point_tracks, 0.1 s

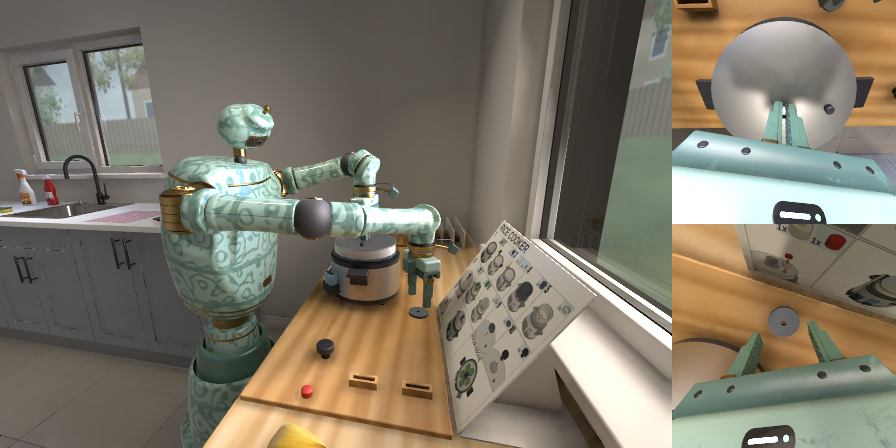R 225 196 817, 3 97 24, 27 22 -94, 64. L 88 36 917, 4 97 24, -47 23 -85, 7. Base. Camera 457, -3 -97 -24
0: (419.9, 253.5, 0.788)
1: (410.3, 288.8, 0.856)
2: (426.8, 302.8, 0.778)
10: (363.5, 195.5, 0.888)
11: (362.3, 235.9, 0.906)
12: (365.7, 233.6, 0.928)
base: (0.000, 0.000, 0.000)

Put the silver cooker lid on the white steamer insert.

10: (363.8, 195.7, 0.888)
11: (361.6, 236.6, 0.900)
12: (366.4, 233.4, 0.933)
